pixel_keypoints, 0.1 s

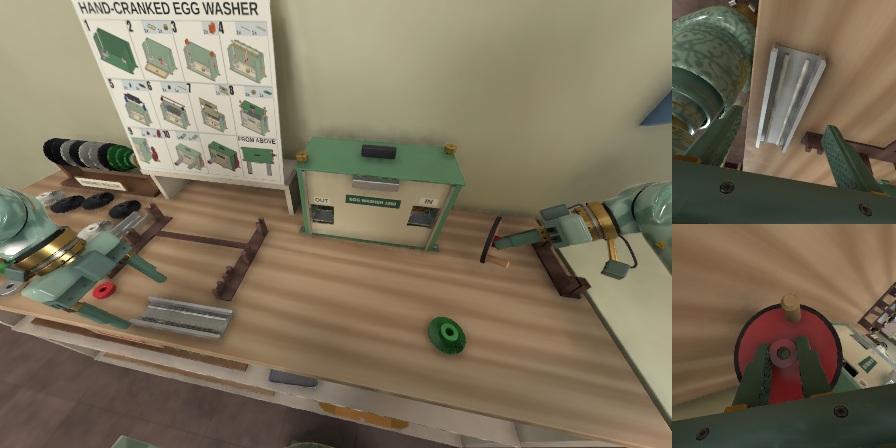R 357 40 480, -70 32 63, -65 8 -76, 24. L -353 135 405, 40 69 60, 16 -70 70, 78. Base. Head 11 45. Camera 453, 0 -71 -71

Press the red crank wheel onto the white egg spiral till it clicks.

R735493529659515507659519545 L231550499 B500500500
